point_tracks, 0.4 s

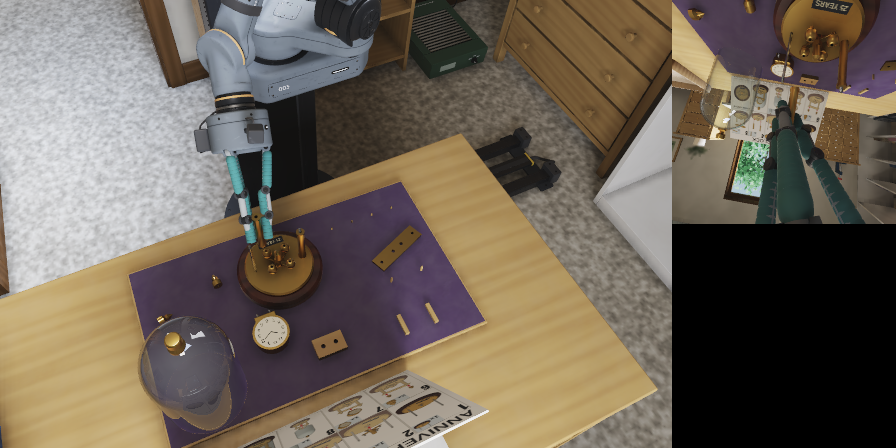R -133 15 929, 14 98 14, 39 -19 90, 21. Base. Camera 975, 0 -54 -84
0: (243.5, 160.1, 0.912)
1: (248.8, 234.3, 0.910)
2: (261.6, 229.4, 0.948)
base: (0.000, 0.000, 0.000)

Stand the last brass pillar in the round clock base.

0: (233.0, 157.6, 0.907)
1: (238.6, 231.2, 0.913)
2: (245.5, 229.2, 0.931)
